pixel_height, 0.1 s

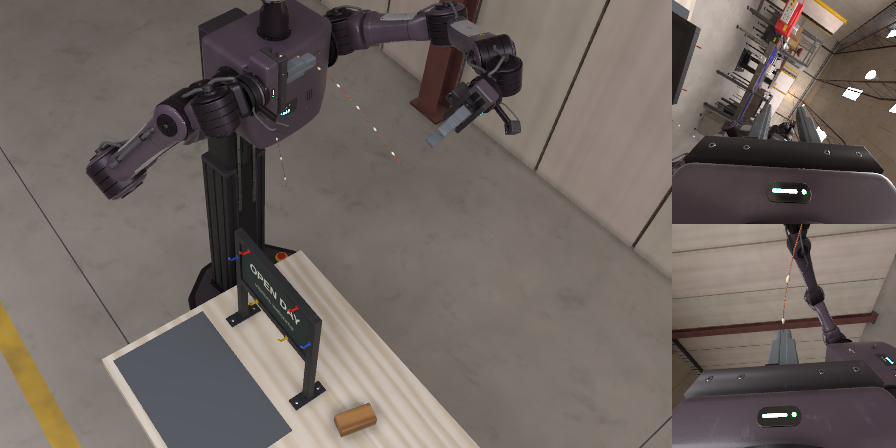R 9 729 996, 68 1 73, -1 100 -1, 0. L 256 823 930, -67 14 -73, 22 -90 -38, 36. Camera 1516, 6 76 65, 100 -8 0

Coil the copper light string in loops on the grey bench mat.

R318057783500500500500 L435137696495500508500
